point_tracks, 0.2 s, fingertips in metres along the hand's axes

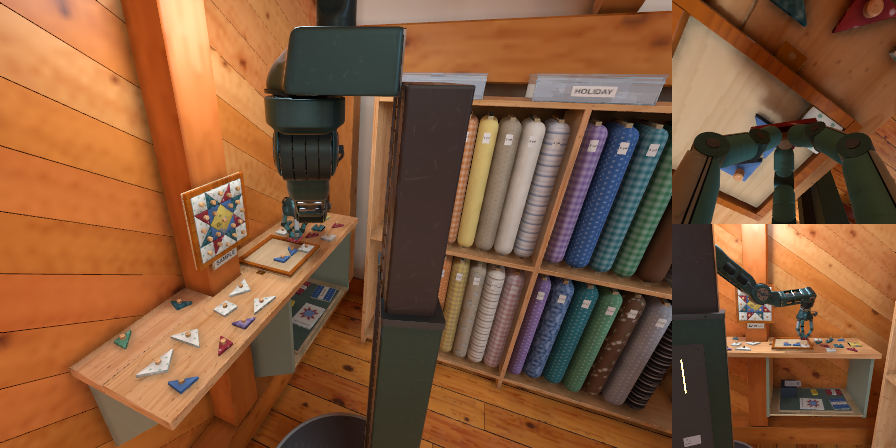R -157 43 1247, -1 91 42, 96 13 -25, 8, tips 0 -12 150, 11 6 151, -11 6 150. Base. Camera 635, 1 -91 -42
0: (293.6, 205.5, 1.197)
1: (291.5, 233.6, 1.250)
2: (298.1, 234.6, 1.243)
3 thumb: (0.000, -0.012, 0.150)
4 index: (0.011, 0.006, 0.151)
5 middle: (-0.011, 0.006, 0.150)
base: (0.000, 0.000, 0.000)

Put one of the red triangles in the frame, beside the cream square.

0: (293.4, 205.6, 1.196)
1: (292.3, 233.8, 1.249)
2: (297.0, 234.5, 1.244)
3 thumb: (0.000, -0.002, 0.145)
4 index: (-0.003, -0.002, 0.141)
5 middle: (0.002, -0.001, 0.143)
base: (0.000, 0.000, -0.001)
